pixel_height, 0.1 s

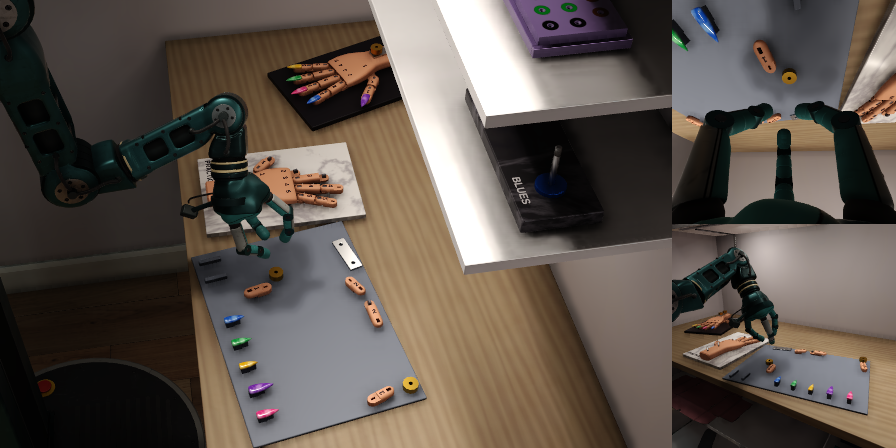R -106 1276 1197, 40 92 1, 40 -18 90, 31, tips 0 -24 152, 21 12 152, -21 12 152. Base. Camera 1389, 0 72 70, 100 0 0

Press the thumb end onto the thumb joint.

R264252099489475522501t500501500i500500500m501500500 B500500500
